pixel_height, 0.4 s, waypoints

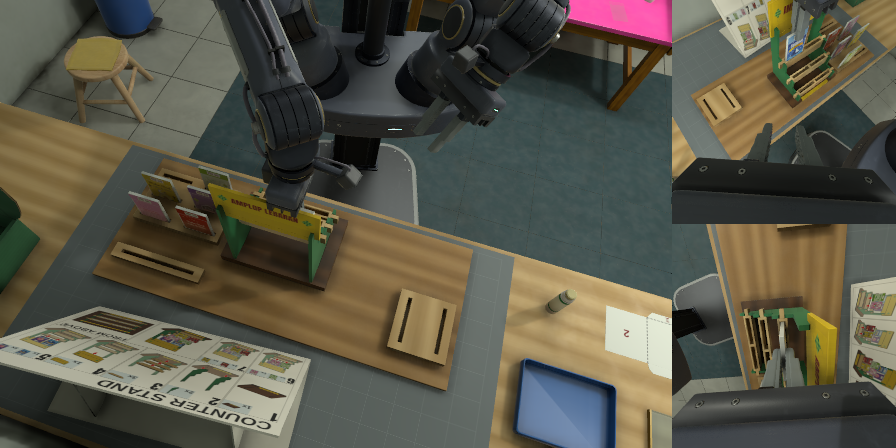R -37 664 389, 0 100 0, -30 0 -95, 5. L 184 600 497, -48 83 -28, -50 0 86, 31. Base. Camera 874, 4 88 48, 100 -5 0

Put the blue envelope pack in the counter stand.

R295210200500500500514 L428136274 B500500500
